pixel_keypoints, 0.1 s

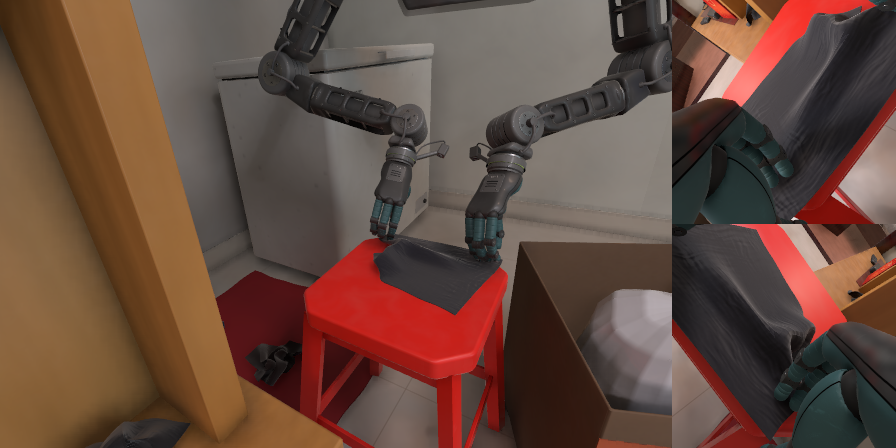R 117 9 759, -11 86 50, -32 45 -83, 39, tips 15 20 124, 21 75 126, 4 74 125, -12 74 122. L 284 45 651, 24 93 27, 75 -35 55, 38, tips 15 -21 124, 21 -75 126, 4 -73 125, -12 -74 122. Base. Camera 819, -9 -90 -42

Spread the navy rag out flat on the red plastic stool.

R568423529558498503554510507t500500500i500498500m500499500r500500500 L652438524659529510645538511t500500500i500502500m500500500r500500500 B500500500
